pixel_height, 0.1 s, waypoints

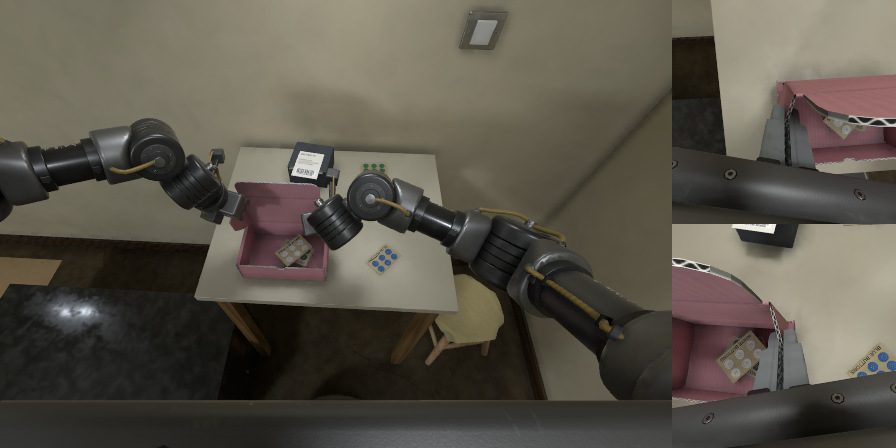R -22 627 437, -10 80 60, 98 -4 22, 2. L -234 626 451, 8 93 36, 95 4 -32, 2. Base. Head 0 56. Camera 789, 0 83 56, 100 0 0

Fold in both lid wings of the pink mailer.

R322220158506524504498 L237215161506477495498 B500500499 E502495
